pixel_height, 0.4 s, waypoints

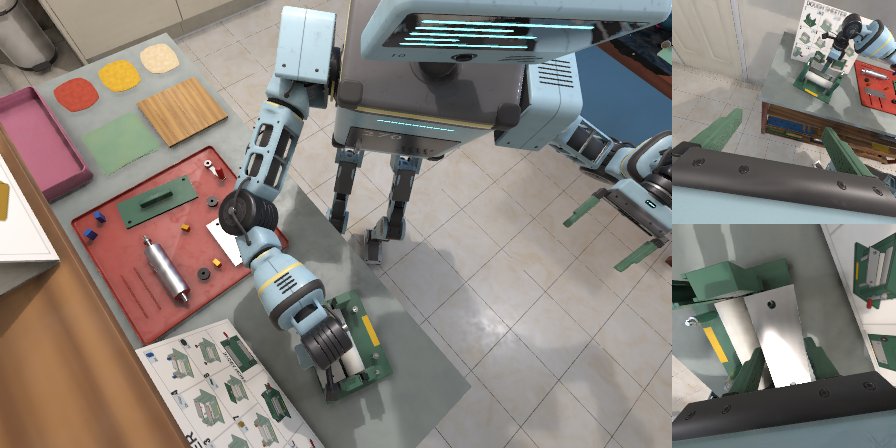R 44 856 58, 2 100 0, -92 2 -39, 55. L 565 595 242, -58 62 -52, -68 -1 74, 110. Base. Camera 947, 8 91 40, 100 -9 0

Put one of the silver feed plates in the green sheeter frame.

R323349079500500500490 L595242352 B500500500
